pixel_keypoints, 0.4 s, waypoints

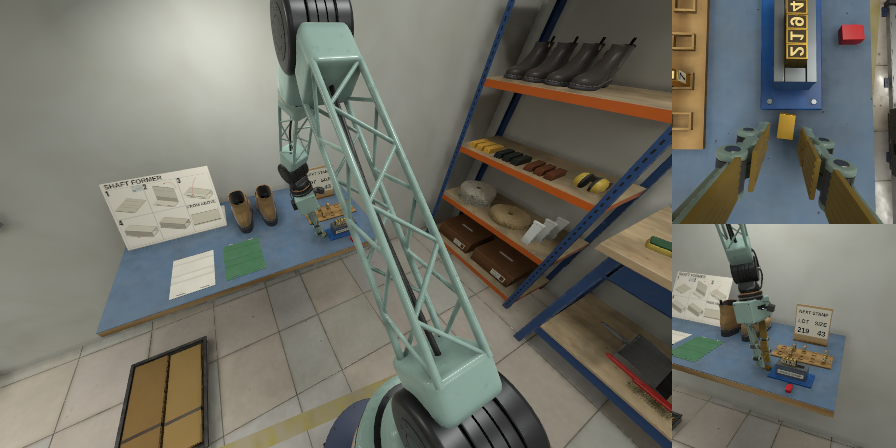R -82 31 1061, 23 69 69, 29 62 -72, 36. Camera 1600, 0 -76 -66

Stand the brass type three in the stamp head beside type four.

R474484506481505505483517506
